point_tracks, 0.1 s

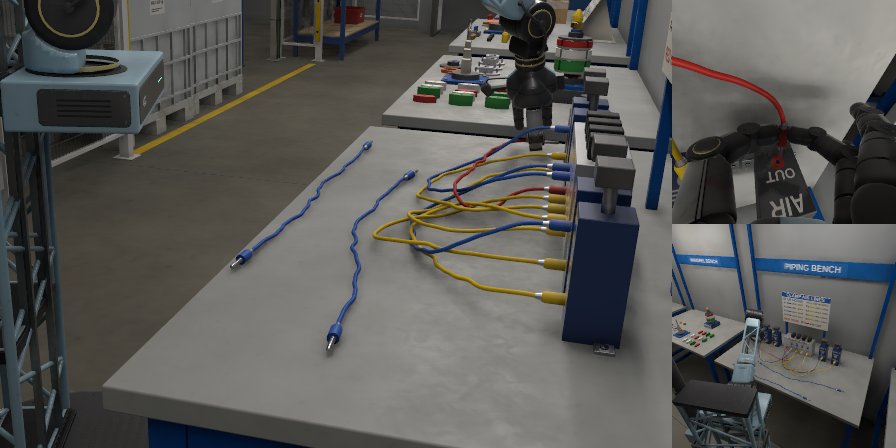R 424 -174 1800, 18 82 55, 14 -57 81, 6, tips 0 -17 157, 30 95 176, 0 13 159, -30 95 176. Base. Camera 1293, 4 -94 -33
0: (530.9, 90.3, 1.734)
1: (534.3, 144.3, 1.789)
2: (533.7, 138.2, 1.811)
3: (0.000, -0.017, 0.157)
4: (0.030, 0.095, 0.176)
5: (0.000, 0.013, 0.159)
6: (-0.030, 0.095, 0.176)
base: (0.000, 0.000, 0.000)

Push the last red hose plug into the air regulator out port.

0: (532.3, 90.7, 1.734)
1: (536.3, 143.9, 1.791)
2: (536.0, 139.2, 1.807)
3: (0.000, -0.003, 0.149)
4: (0.030, 0.094, 0.176)
5: (0.000, -0.007, 0.148)
